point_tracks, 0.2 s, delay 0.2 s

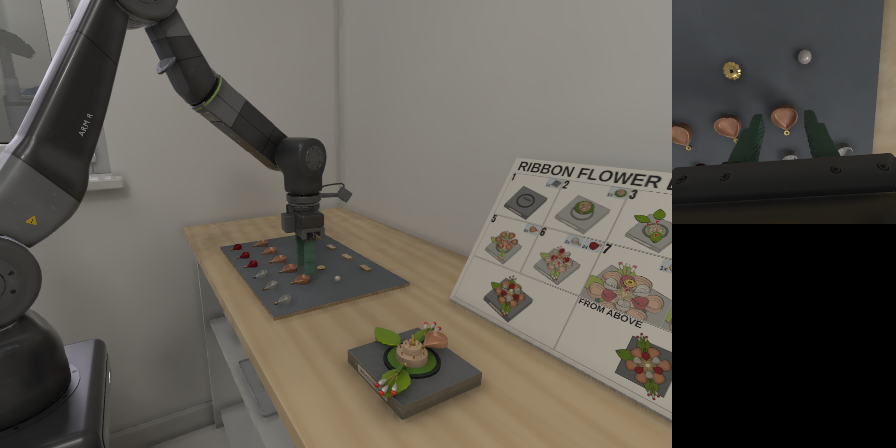R -63 85 818, 1 96 27, 38 25 -89, 43. Base. Camera 346, -1 -96 -27
0: (303.1, 207.7, 0.786)
1: (300.4, 258.4, 0.846)
2: (309.7, 268.5, 0.790)
base: (0.000, 0.000, 0.000)

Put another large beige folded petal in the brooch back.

0: (303.6, 211.8, 0.788)
1: (300.7, 262.0, 0.848)
2: (310.3, 272.3, 0.793)
